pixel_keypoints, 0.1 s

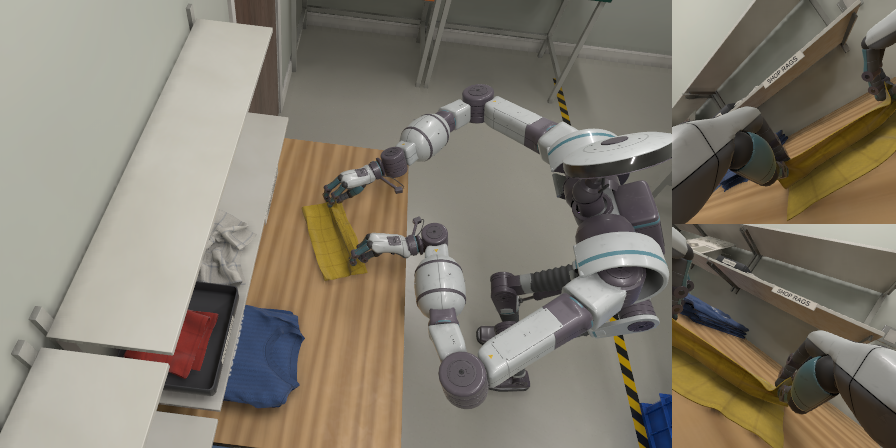R -12 -77 1729, -64 62 45, -67 -16 -72, 0, tips 20 54 151, 31 67 154, 6 68 152. L 67 110 1600, -68 51 53, 72 30 63, 0, tips 16 -53 153, 27 -65 155, 6 -69 153. Base. Camera 2194, 7 -58 -81

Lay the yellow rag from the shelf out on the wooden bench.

R519431502499466502495464502t503516494i498485494m500497499 L547524501523552502519550502t509476491i502521491m500506497 B500500500
